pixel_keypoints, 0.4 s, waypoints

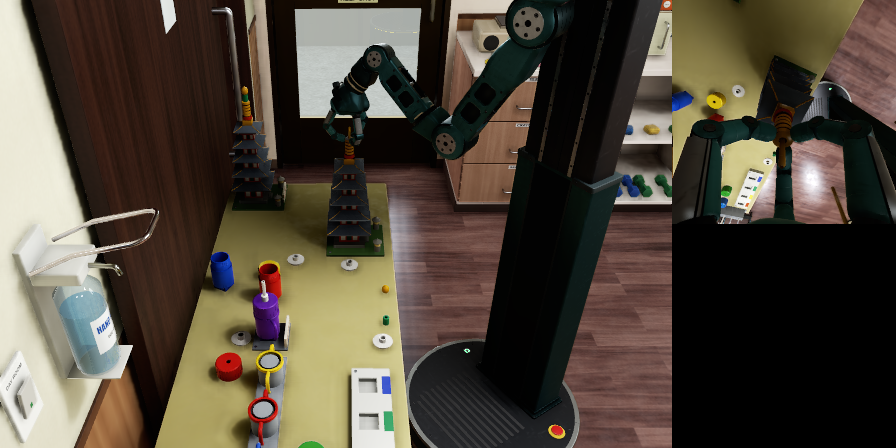R 36 -216 1644, 1 82 57, 99 8 -12, 18, tips 0 -18 136, 15 8 136, -14 8 136. Base. Camera 1808, -1 -82 -57

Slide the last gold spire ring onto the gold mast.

R513306495504370496521371495t500495500i505503500m495503500 B500500500
